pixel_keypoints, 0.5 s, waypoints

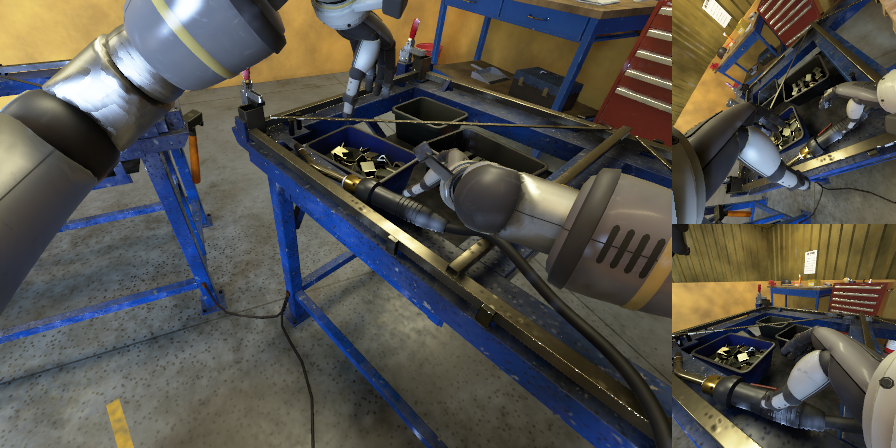R 140 -75 547, -44 13 89, 64 -65 41, 62, tips 13 1 105, 18 77 106, 3 76 106, -10 77 102, -23 86 87. L 41 -167 444, -7 73 68, -58 53 -62, 74, tips 13 4 104, 18 -83 105, 3 -83 105, -11 -83 102, -23 -83 88. Camera 522, 0 -74 -67

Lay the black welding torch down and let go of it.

R651370459572433466599388467t500500500i500500500m500500500r500500500l500499501 L544152501510329499547298500t500499500i500500500m500499500r500500500l500501501
